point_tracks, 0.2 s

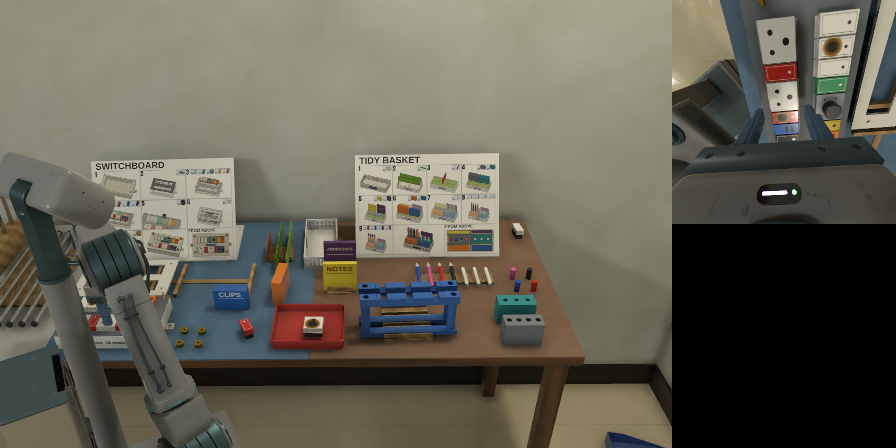R -551 215 1508, 3 84 54, 2 -54 84, 58. Base. Camera 1064, -2 -84 -54
0: (99.5, 271.4, 1.444)
1: (105.8, 321.0, 1.476)
2: (116.0, 300.1, 1.541)
base: (0.000, 0.000, 0.000)

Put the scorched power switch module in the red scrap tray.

0: (106.4, 269.2, 1.440)
1: (112.6, 319.0, 1.472)
2: (122.6, 298.2, 1.538)
